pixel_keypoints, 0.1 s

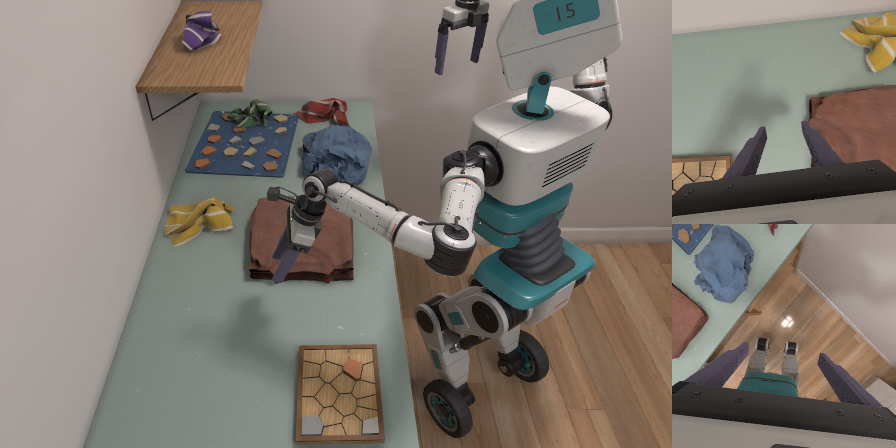R 348 -460 1541, 0 74 67, 83 -37 42, 128. L -138 100 1289, -41 70 58, -9 -67 74, 64. Base. Camera 1060, 0 -74 -67

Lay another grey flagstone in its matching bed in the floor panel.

R626198500600269500638251500 L460509500442542500442580500 B556497444
